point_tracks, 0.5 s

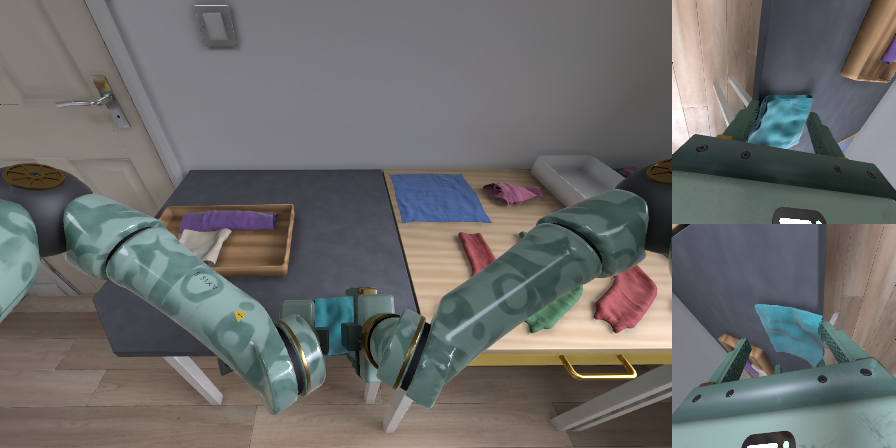R 31 177 479, -25 20 95, 2 98 -20, 98. L -56 190 482, 0 23 97, -1 -97 23, 68. Base. Head 0 42. Camera 501, 0 -74 -67
0: (380.2, 336.8, 0.365)
1: (351.5, 288.8, 0.491)
2: (353.6, 359.0, 0.468)
10: (294.3, 342.9, 0.365)
11: (304.3, 303.9, 0.492)
12: (303.3, 356.3, 0.472)
base: (0.000, 0.000, 0.000)
head: (-0.002, 0.733)

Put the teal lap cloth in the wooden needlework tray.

10: (293.7, 355.2, 0.362)
11: (303.8, 318.7, 0.486)
12: (303.0, 359.5, 0.471)
